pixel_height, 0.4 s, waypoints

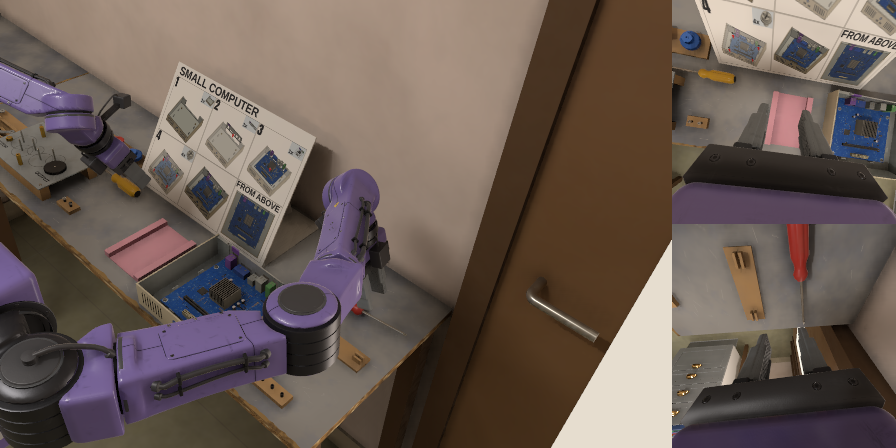R 135 854 792, 27 95 -16, 55 -1 84, 40. L -335 789 1017, 32 87 38, 76 0 -65, 44. Base. Camera 974, 5 66 75, 100 -8 0

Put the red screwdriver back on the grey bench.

R368291139500501502500 L133173185499501500500 B500500500
